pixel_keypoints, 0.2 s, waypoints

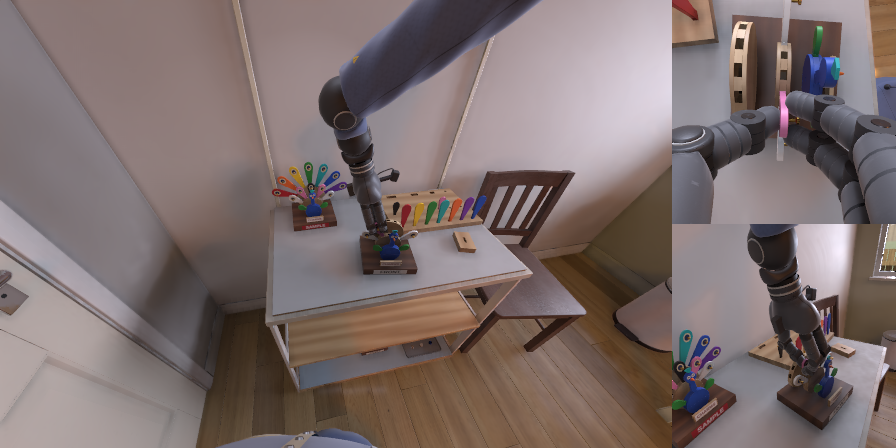R 120 3 657, 30 74 59, -1 63 -78, 0, tips 0 -13 176, 15 10 178, -15 10 178. Base. Camera 1336, 0 -75 -66

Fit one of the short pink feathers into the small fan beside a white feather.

R532452505540500499540503509t500513494i500490496m500489496 B500500500
